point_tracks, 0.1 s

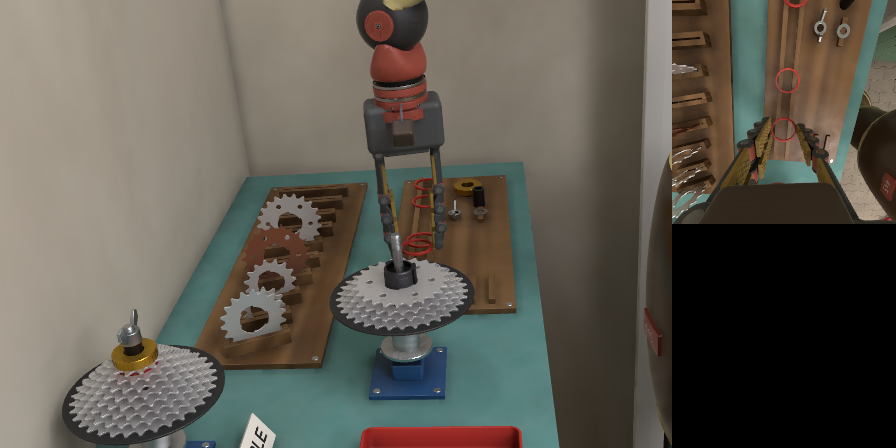R 101 13 1154, 13 90 41, 99 -12 -6, 40. Base. Camera 577, -12 -90 -43
0: (405.0, 145.0, 1.105)
1: (390.8, 236.2, 1.156)
2: (438.1, 230.8, 1.152)
base: (0.000, 0.000, 0.000)

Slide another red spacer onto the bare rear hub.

0: (399.0, 137.1, 1.079)
1: (389.6, 232.7, 1.125)
2: (432.4, 224.1, 1.129)
